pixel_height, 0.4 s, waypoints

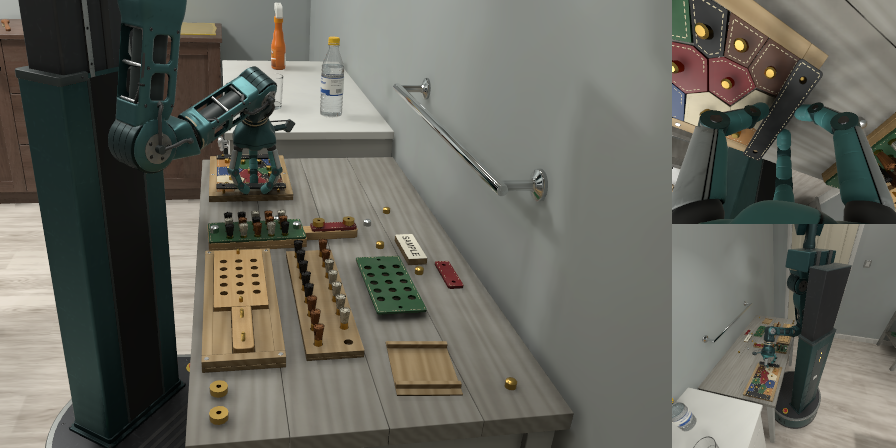R -153 539 1309, 0 100 0, 17 0 -99, 33, tips 0 -29 153, 20 12 152, -19 11 152. Base. Camera 576, 2 43 90, 100 -5 0

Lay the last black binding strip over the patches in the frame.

R254186032500500500485t500508498i498495498m502495499 B500500500
